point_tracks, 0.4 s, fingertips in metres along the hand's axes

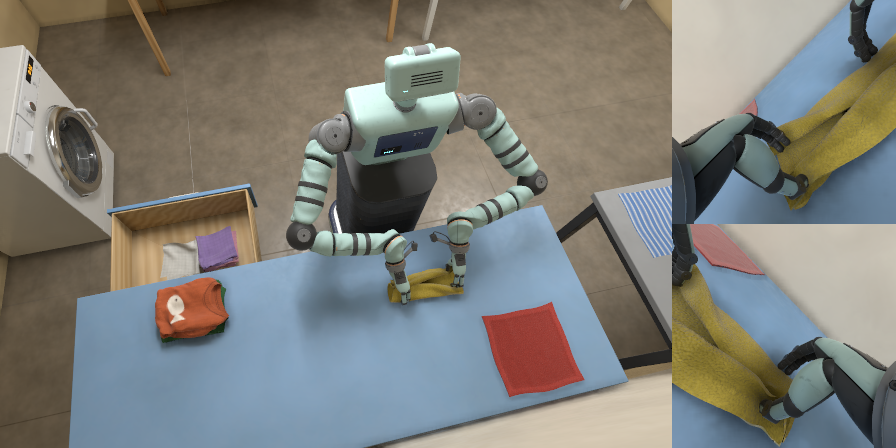R 224 231 1359, 9 52 85, 21 83 -52, 46, tips 13 8 104, 18 66 106, 3 68 105. L 395 182 1383, -5 54 84, -21 -82 52, 43, tips 13 -9 103, 18 -65 105, 4 -65 105. Base. Camera 2147, 0 -43 -90
0: (403.5, 277.1, 1.257)
1: (398.6, 282.6, 1.376)
2: (404.4, 300.5, 1.342)
3 thumb: (0.013, 0.008, 0.104)
4 index: (0.018, 0.066, 0.106)
5 middle: (0.003, 0.068, 0.105)
10: (461.0, 259.7, 1.283)
11: (446.7, 268.0, 1.400)
12: (453.4, 284.5, 1.367)
13 thumb: (0.013, -0.009, 0.103)
14 index: (0.018, -0.065, 0.105)
15 middle: (0.004, -0.065, 0.105)
base: (0.000, 0.000, 0.000)

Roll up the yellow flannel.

0: (403.7, 279.6, 1.258)
1: (397.6, 281.0, 1.384)
2: (405.5, 305.7, 1.338)
3 thumb: (0.011, -0.010, 0.101)
4 index: (0.018, 0.075, 0.105)
5 middle: (0.003, 0.074, 0.105)
10: (461.1, 262.5, 1.284)
11: (445.4, 266.1, 1.409)
12: (454.9, 290.2, 1.363)
13 thumb: (0.012, 0.012, 0.102)
14 index: (0.018, -0.074, 0.105)
15 middle: (0.004, -0.074, 0.105)
